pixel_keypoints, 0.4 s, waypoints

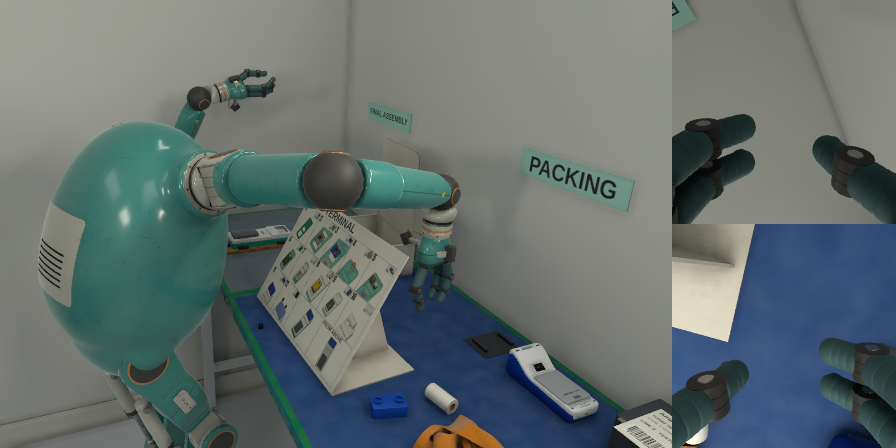R 193 158 1099, -4 94 35, 68 -23 70, 40, tips 0 -29 146, 12 28 147, -12 28 147. L -222 -466 1683, 81 -38 45, -57 -68 45, 33, tips 0 26 146, 12 -24 147, -12 -25 147. Base. Camera 659, 4 -93 -35

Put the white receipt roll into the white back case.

R614628381596720387618705383t500500500i500500500m500500500 L397297500427276499434288501t500500500i500500500m500500500 B500500500
